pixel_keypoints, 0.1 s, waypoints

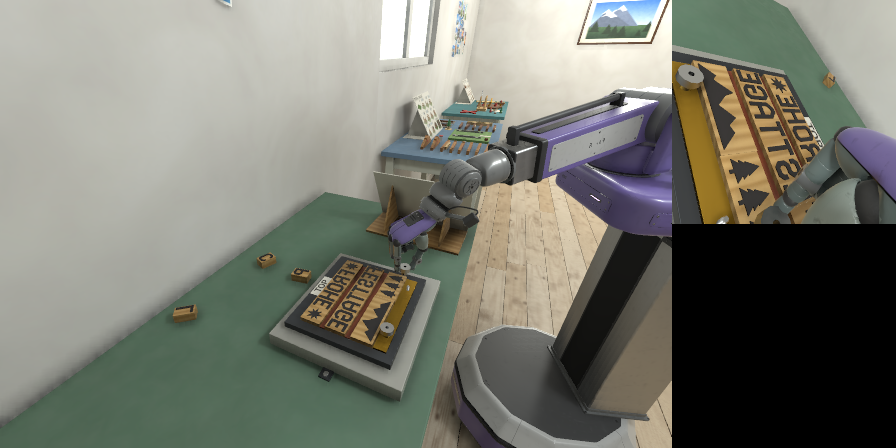R 159 97 739, 1 87 49, -98 11 -16, 5, tips 16 28 122, 16 64 122, 7 33 71, -8 29 65, -17 31 58. Base. Camera 536, -1 -88 -48

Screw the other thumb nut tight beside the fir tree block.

R576504475573571477567574471t501513496i501490498m500500499r500500498l500500500 B500500500
